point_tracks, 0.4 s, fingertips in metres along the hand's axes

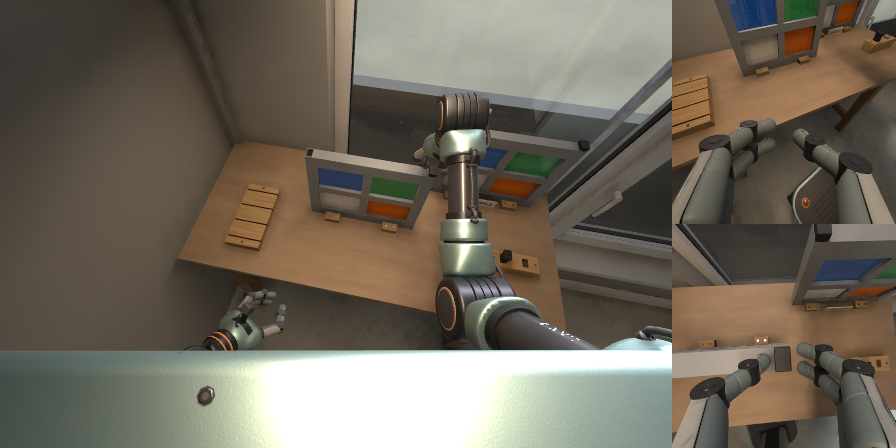R 244 -142 741, 14 18 97, 97 17 -17, 28, tips 0 -23 146, 12 22 147, -12 22 147. L -142 187 707, 45 -26 85, 78 57 -24, 18, tips 0 18 145, 12 -17 146, -12 -17 146. Base. Head 0 61. Camera 1684, 0 -49 -87
0: (445.7, 143.4, 0.624)
1: (424.9, 163.5, 0.745)
2: (445.1, 166.2, 0.737)
3 thumb: (0.000, -0.023, 0.146)
4 index: (0.012, 0.022, 0.147)
5 middle: (-0.012, 0.022, 0.147)
10: (236.3, 332.7, 0.605)
11: (279.9, 308.6, 0.702)
12: (267.9, 298.2, 0.712)
13 thumb: (0.000, 0.018, 0.145)
14 index: (0.012, -0.017, 0.146)
15 middle: (-0.012, -0.017, 0.146)
base: (0.000, 0.000, 0.000)
head: (-0.001, 1.063)

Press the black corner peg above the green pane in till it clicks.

0: (447.7, 149.3, 0.635)
1: (423.7, 167.4, 0.755)
2: (443.3, 170.5, 0.750)
3 thumb: (0.000, -0.023, 0.145)
4 index: (0.012, 0.021, 0.146)
5 middle: (-0.012, 0.023, 0.147)
10: (236.4, 332.6, 0.605)
11: (279.9, 308.5, 0.703)
12: (268.0, 298.2, 0.712)
